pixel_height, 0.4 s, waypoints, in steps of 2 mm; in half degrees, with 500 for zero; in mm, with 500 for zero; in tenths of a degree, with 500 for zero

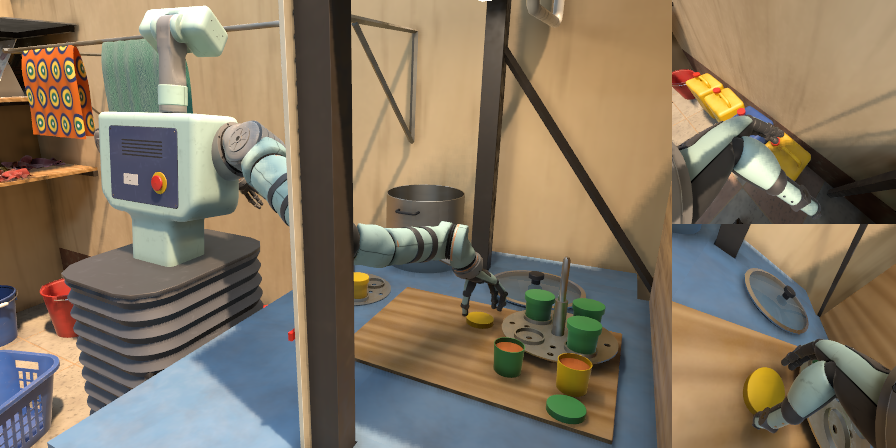R 316 494 970, 0 100 0, 94 0 35, 70, tips 13 -1 104, 18 79 105, 4 84 105. L -242 369 1506, 71 70 9, 45 -36 -82, 81, tips 13 10 103, 18 -89 104, 3 -90 105. Base. Camera 1298, -1 29 96, 100 2 0

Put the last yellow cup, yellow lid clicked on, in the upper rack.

R479316391500500500481t499510500i500490500m500491500 L264201465t500500500 B500500500
